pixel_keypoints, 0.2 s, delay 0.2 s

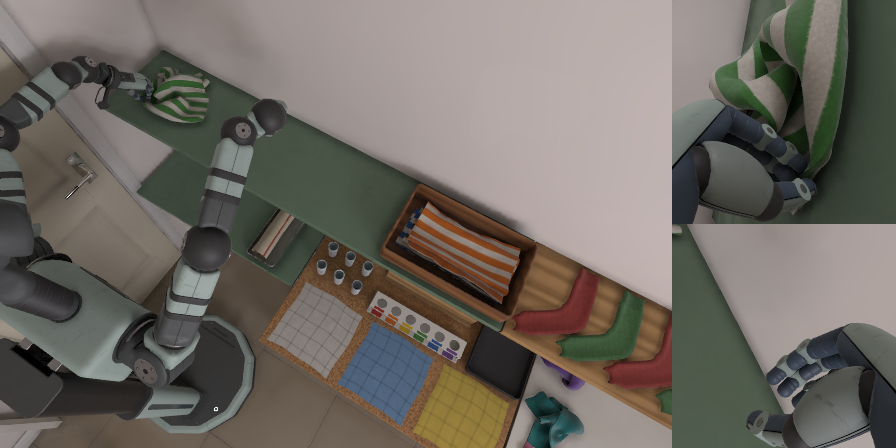R -163 -242 964, -14 36 92, 10 -92 37, 23, tips 13 22 104, 18 57 105, 4 57 105, -11 57 102. L -619 -410 1240, -14 20 97, -92 35 -20, 6, tips 13 -28 104, 18 -46 106, 3 -48 105, -11 -51 102. Base. Camera 1431, 6 -42 -91

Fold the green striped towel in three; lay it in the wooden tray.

R434308500t500500500i500500500m500500500r500500500 L295279503307311503312309502t500493500i500508499m500509500r500506500 B500500500
